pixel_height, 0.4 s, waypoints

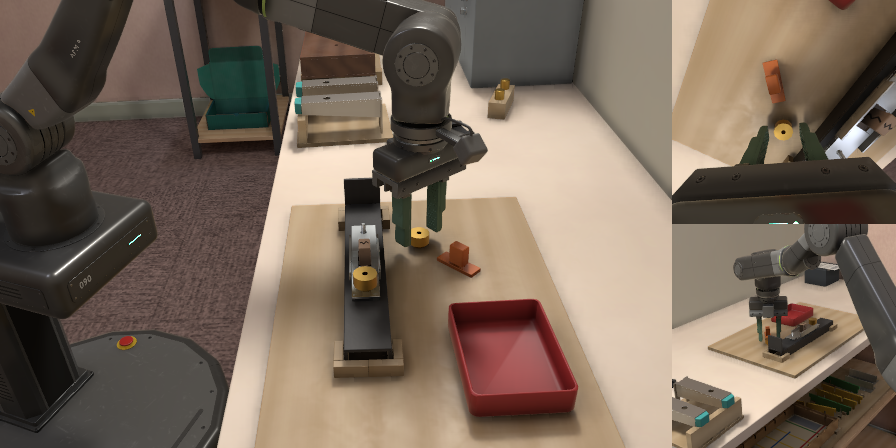R 80 444 685, -1 100 0, -81 0 -59, 42. Camera 482, -3 53 85, 100 6 0

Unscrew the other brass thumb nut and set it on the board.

R410209080500550500500
